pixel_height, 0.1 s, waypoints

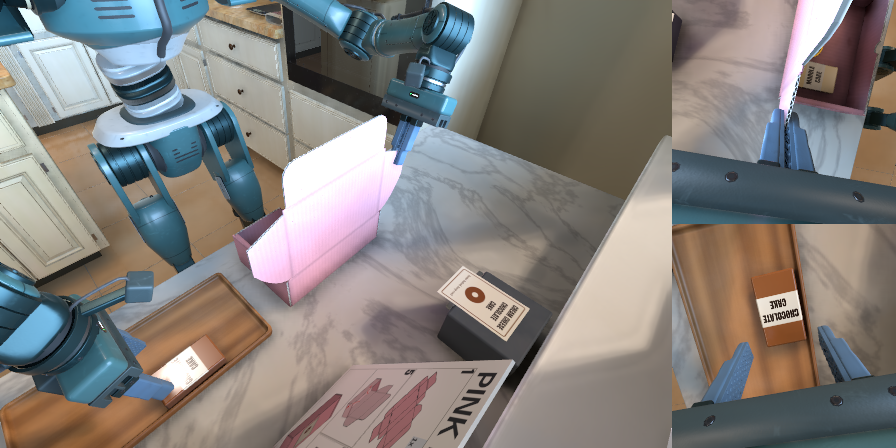R -237 427 178, 19 96 19, 73 -1 -68, 68. L 113 326 517, -29 91 -29, -72 -1 69, 2. Base. Camera 511, 1 69 72, 100 -1 0

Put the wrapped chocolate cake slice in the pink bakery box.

R172370036500501500500 L396156185499499500502 B500500500
